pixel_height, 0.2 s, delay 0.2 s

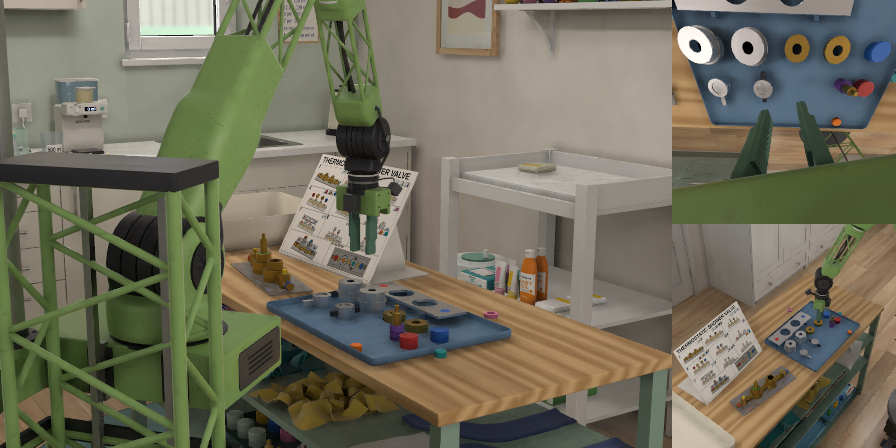R 54 473 2008, 0 100 1, 73 1 -68, 32. Base. Camera 628, 0 20 98, 100 0 0

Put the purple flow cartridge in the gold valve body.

R390273135499510499500 B500500500
